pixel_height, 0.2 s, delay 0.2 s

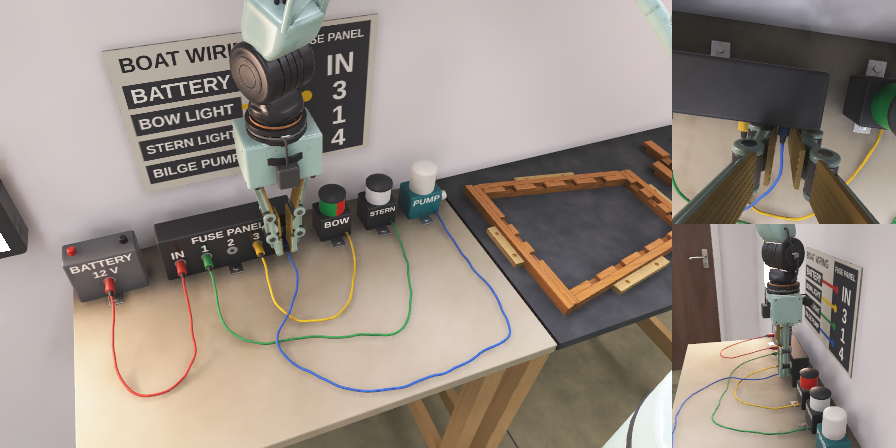R -80 678 652, 0 100 1, 94 0 35, 13. Camera 735, 1 70 71, 100 -2 0

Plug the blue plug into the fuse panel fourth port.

R283237058499500500518
